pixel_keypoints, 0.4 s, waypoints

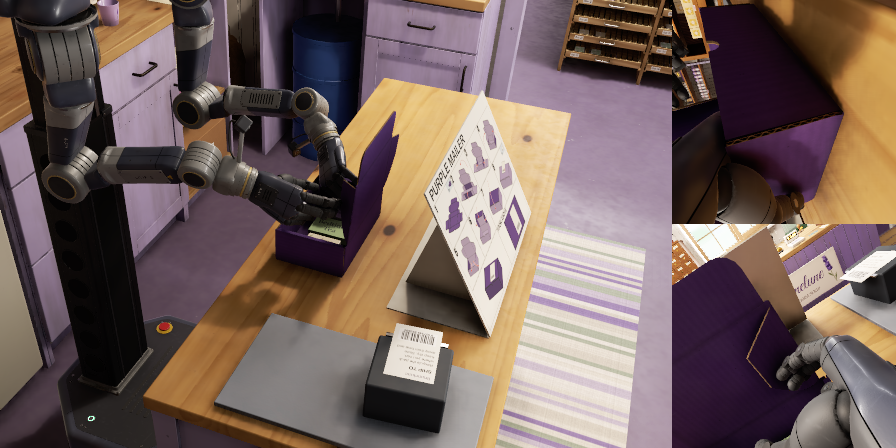R -24 -52 1387, 74 5 67, 56 51 -65, 57, tips 15 10 125, 23 84 125, 6 82 125, -10 41 66, -21 39 60. L 50 -51 1569, 75 64 17, 34 -59 73, 9, tips 15 -32 125, 20 -56 126, 4 -56 125, -12 -55 122, -27 -53 109. Base. Camera 1810, 4 -81 -59

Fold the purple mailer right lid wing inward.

R431472449453467463481482479t500507500i500491500m500493500r500500500l501500500 L481408501527450509517476492t500521499i501480499m500479500r500477500l499476501 B500500500
